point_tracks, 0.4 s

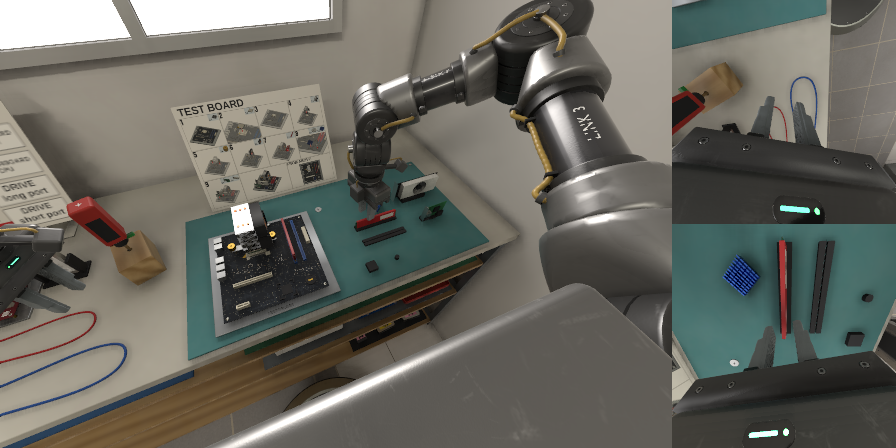R 84 -34 675, 6 60 80, 56 64 -52, 26. L -443 117 400, 1 64 77, -2 77 -64, 27. Base. Head -20 51. Camera 571, 0 -63 -77
0: (367.6, 178.1, 0.579)
1: (360.3, 205.6, 0.687)
2: (370.8, 215.8, 0.663)
10: (-17.5, 255.7, 0.307)
11: (53.8, 309.1, 0.384)
12: (74.8, 281.3, 0.415)
base: (0.000, 0.000, 0.000)
head: (-0.357, 0.883)

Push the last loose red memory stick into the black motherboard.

0: (383.4, 174.2, 0.595)
1: (373.1, 202.3, 0.701)
2: (380.7, 213.5, 0.674)
10: (-17.7, 255.9, 0.307)
11: (53.6, 309.2, 0.384)
12: (74.7, 281.5, 0.414)
head: (-0.355, 0.882)
